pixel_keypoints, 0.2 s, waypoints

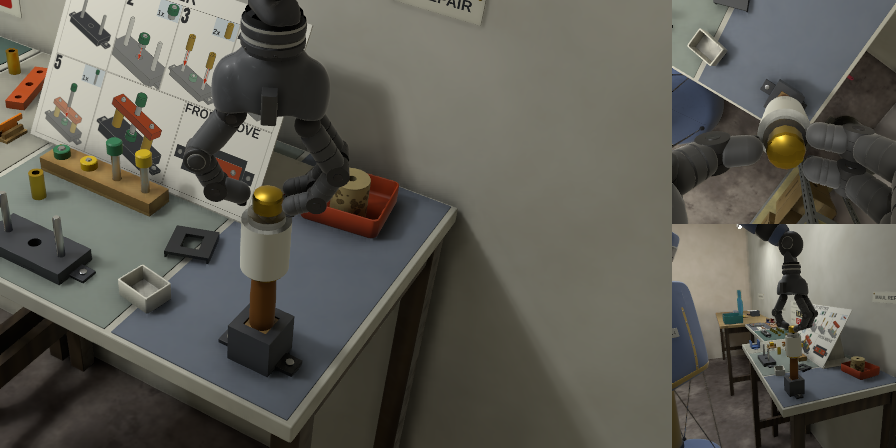R -73 -23 889, -8 79 61, 100 6 6, 33, tips 0 -28 159, 15 26 160, -15 27 160. Base. Camera 756, 9 -79 -61

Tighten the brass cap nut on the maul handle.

R434316499403463499457468500t500500500i500500500m500500500 B500500500
